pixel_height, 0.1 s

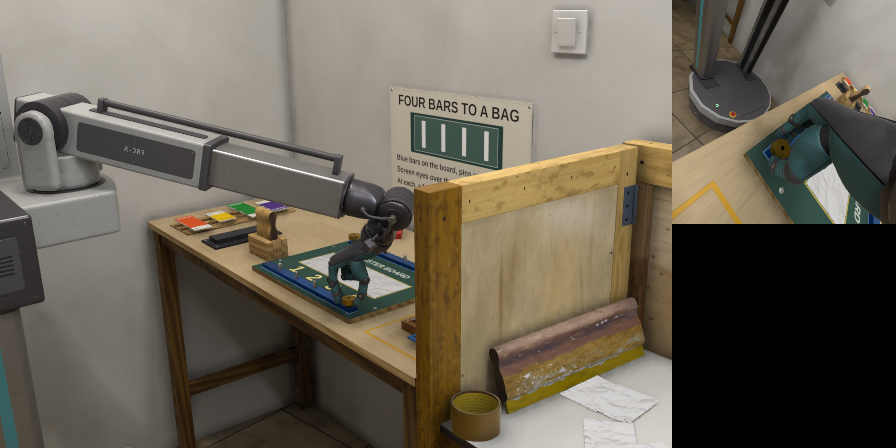R -1 604 1451, 0 100 0, -83 0 56, 27, tips 15 26 122, 24 67 123, 6 68 123, -8 31 78, -19 32 70. Base. Camera 645, -1 29 96, 100 4 0

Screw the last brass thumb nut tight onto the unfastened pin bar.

R347297040500500500482t500503500i500495500m500496500r500500500l501500500 B500500500
